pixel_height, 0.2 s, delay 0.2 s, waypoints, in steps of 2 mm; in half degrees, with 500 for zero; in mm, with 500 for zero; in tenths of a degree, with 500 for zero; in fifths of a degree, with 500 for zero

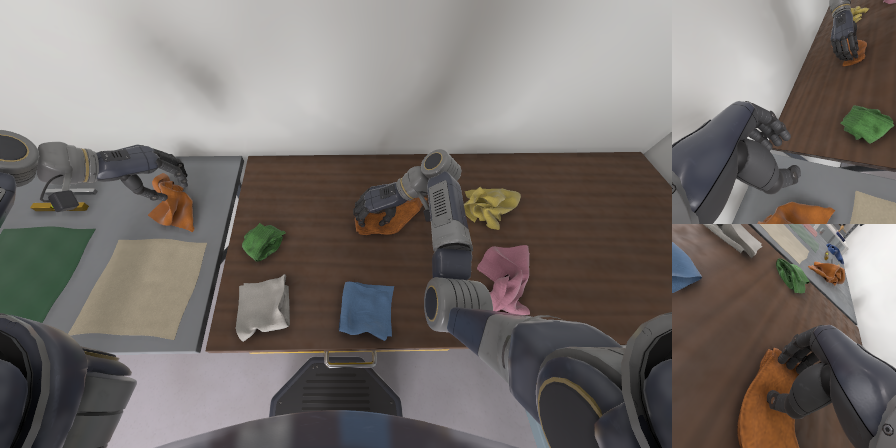R 103 648 419, -10 99 0, -99 -10 -2, 39, tips 15 20 124, 21 73 125, 4 74 125, -13 74 122, -28 76 109. L -363 470 392, 19 97 15, -75 24 -61, 36, tips 15 -21 124, 21 -72 125, 4 -72 125, -12 -72 122, -28 -74 109. Base. Head 0 57. Camera 1471, 0 84 54, 100 0 0

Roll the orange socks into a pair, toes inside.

R371222409500500500501t500500500i500500500m500500500r500500500l500500500 L171188500500500500499t500500500i501501500m500500500r500500500l500500500 B499500500
